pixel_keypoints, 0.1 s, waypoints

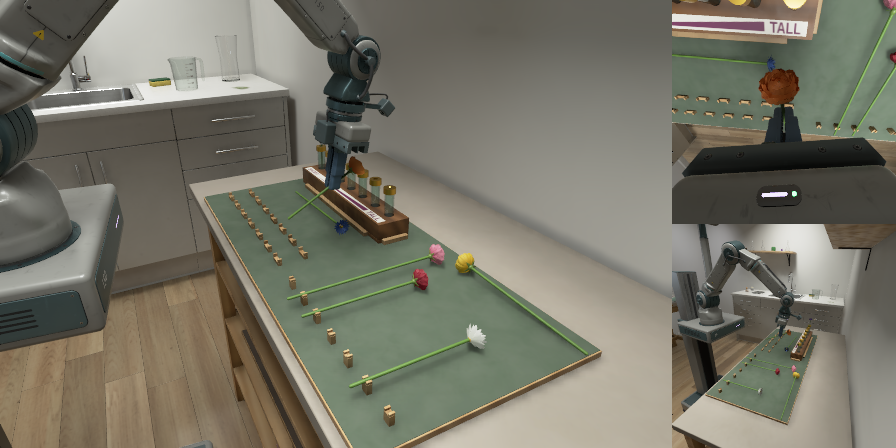R -6 -79 848, -16 90 42, 56 43 -71, 3. Base. Camera 1273, -2 -90 -44

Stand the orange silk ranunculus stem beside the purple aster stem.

R488298534491383555496387562 B501500500
